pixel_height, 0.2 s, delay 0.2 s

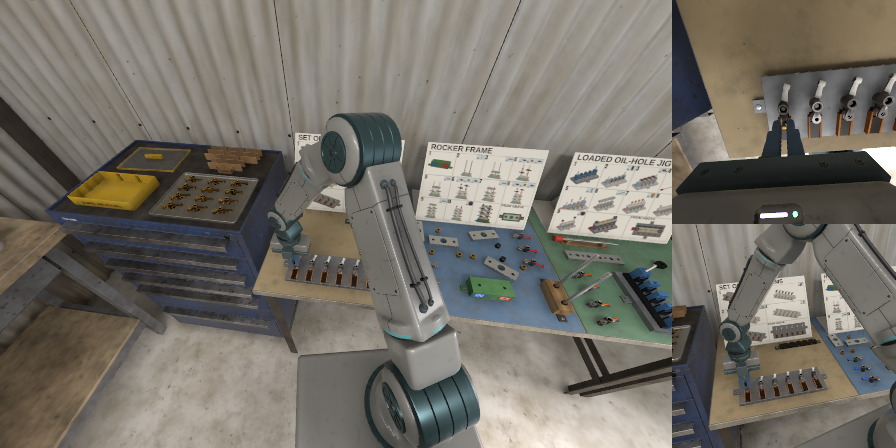R -136 702 464, 0 100 0, 99 0 -14, 7. Base. Head -4 48. Camera 756, 0 74 67, 100 0 0

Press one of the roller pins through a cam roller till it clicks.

R294261050500500500499
